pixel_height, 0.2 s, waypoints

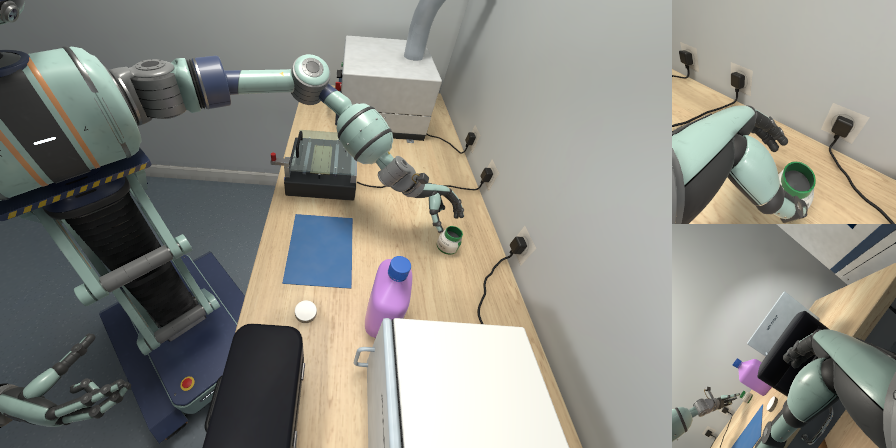R -370 568 171, 65 1 76, 76 0 -65, 96, tips 15 -12 123, 23 105 124, 6 106 126, -10 40 67. L 348 605 572, 46 71 -53, -76 0 -66, 71, tips 15 -4 124, 23 -91 125, 6 -90 125, -10 -40 66. Camera 697, 4 74 67, 100 -5 0

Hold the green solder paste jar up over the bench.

R101362129500500500500t500500500i499500500m499500500r500500500 L450227074499500501494t500497500i500502500m500503500r500500500
